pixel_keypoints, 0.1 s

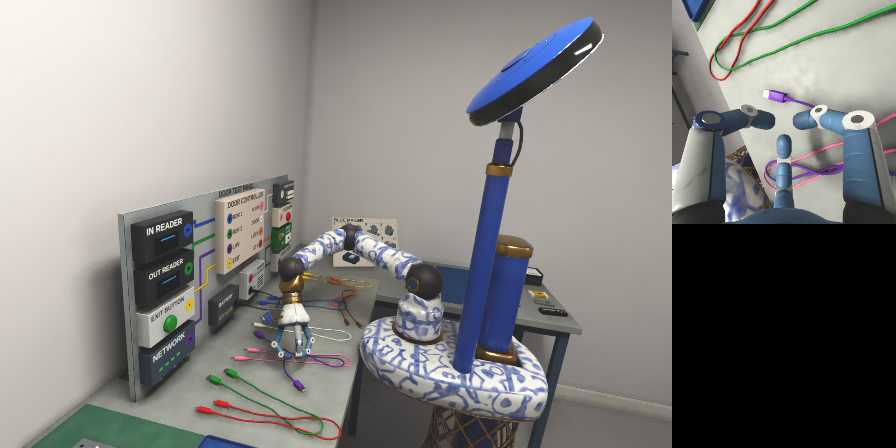R -112 373 982, 9 95 -28, -29 30 91, 23, tips 0 -19 132, 17 10 132, -17 10 132. Base. Camera 663, 8 -97 -24

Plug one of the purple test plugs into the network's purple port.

R456630500461697503458697495t500500501i500500500m500500500
